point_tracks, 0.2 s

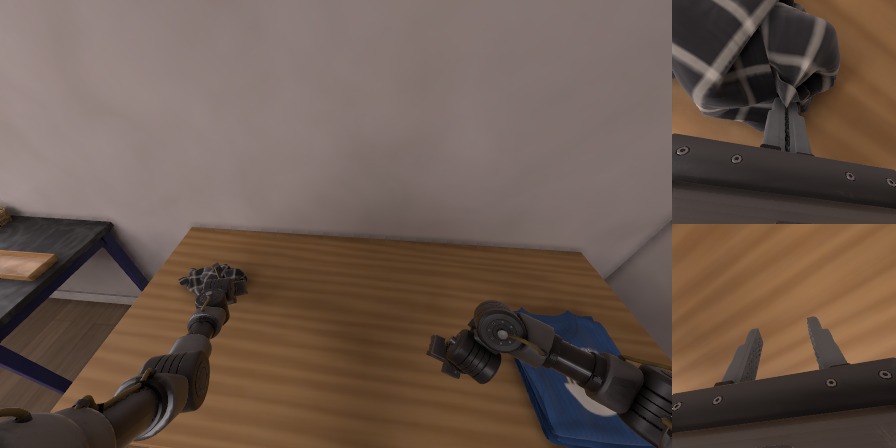R 285 350 688, 9 45 89, 90 33 -26, 51. L -377 252 973, -14 25 96, 96 -19 19, 2. Base. Head 7 41. Camera 1648, 0 -75 -66
0: (457.1, 354.4, 0.582)
1: (429.0, 348.3, 0.698)
2: (456.1, 360.8, 0.679)
10: (226.2, 289.9, 0.858)
11: (237.8, 289.3, 0.975)
12: (231.8, 290.7, 0.971)
base: (0.000, 0.000, 0.000)
head: (0.122, 0.721)

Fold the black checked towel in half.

0: (456.9, 354.3, 0.582)
1: (428.9, 348.3, 0.698)
2: (456.0, 360.7, 0.679)
10: (225.8, 290.2, 0.850)
11: (237.6, 289.6, 0.967)
12: (232.0, 290.8, 0.963)
